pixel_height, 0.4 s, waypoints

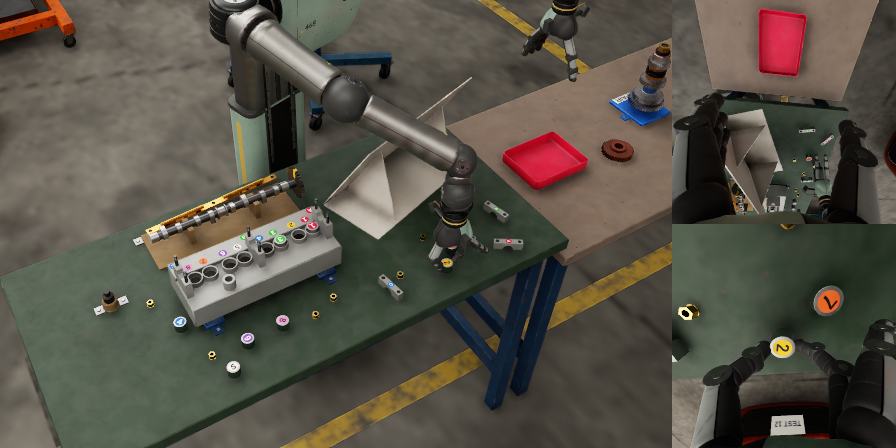R 272 1409 1244, 1 100 1, 85 -1 52, 24, tips 0 -23 145, 23 97 134, 0 19 147, -23 97 134. L 552 1118 1672, 0 100 -1, 53 -1 -85, 126, tips 0 76 145, 23 -74 147, 0 -74 147, -23 -74 147. Base. Camera 1438, 0 72 70, 100 0 0

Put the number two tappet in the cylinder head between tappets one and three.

R420254072501522500485t500514496i500493505m500480491r500490507 L551060321500500500500 B500500500
